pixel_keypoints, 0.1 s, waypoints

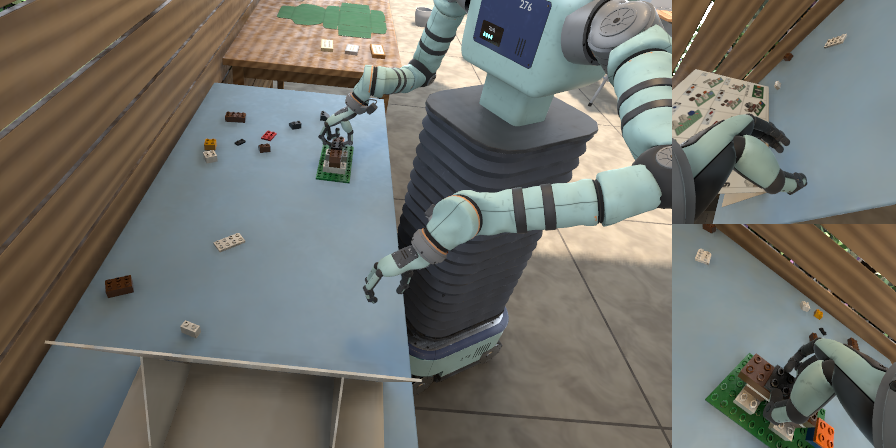R 2 -214 1233, 1 88 48, -99 -4 10, 17, tips 14 19 91, 14 58 91, 5 38 53. L 93 125 820, -9 76 65, 95 -13 27, 41, tips 12 -12 104, 18 -66 105, 3 -66 106. Base. Camera 1448, 9 -76 -65

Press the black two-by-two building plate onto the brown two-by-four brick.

R498323505503388505495388504t501517493i503484492m500500501 L560529500565595501532603499t500500500i499500500m500500500 B500500500
